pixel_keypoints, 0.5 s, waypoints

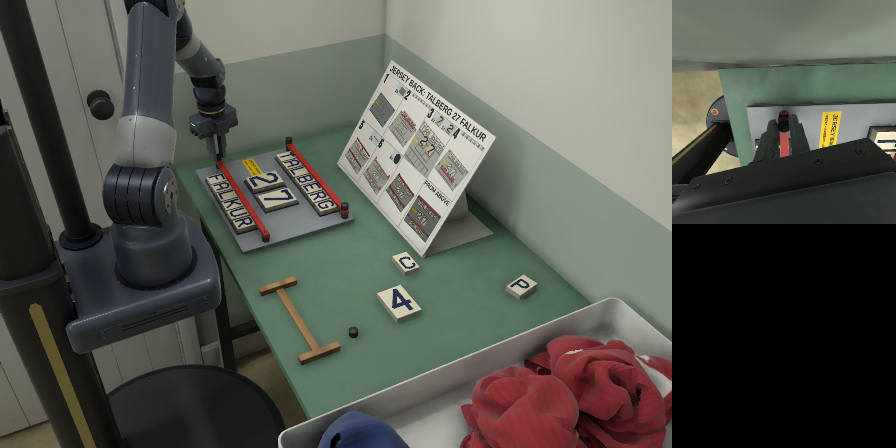R -302 -178 1658, 0 79 62, 75 -40 52, 17. Base. Camera 925, 0 -79 -61

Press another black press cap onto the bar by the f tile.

R376332501373400499390390502 B500500500
